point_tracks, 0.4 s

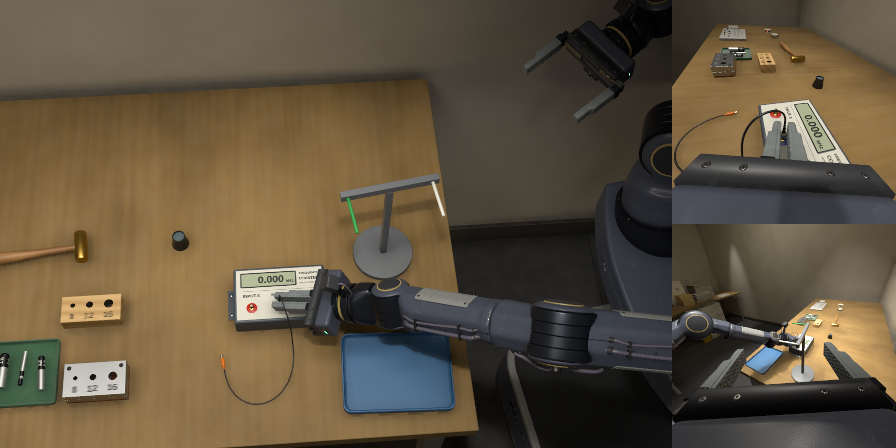R 359 -219 1529, -79 60 -9, -59 -72 37, 110. L -100 141 1697, -89 2 46, 22 -85 47, 8. Camera 2423, 1 -48 -88
0: (610.4, 46.2, 1.539)
1: (581.4, 116.1, 1.504)
2: (527.8, 63.4, 1.553)
10: (338.6, 301.8, 1.642)
11: (281.9, 293.8, 1.704)
12: (278.0, 307.5, 1.690)

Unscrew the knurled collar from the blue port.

0: (610.4, 46.1, 1.539)
1: (581.5, 116.0, 1.505)
2: (527.8, 63.2, 1.553)
10: (338.5, 276.5, 1.665)
11: (278.5, 295.1, 1.701)
12: (281.2, 305.3, 1.694)
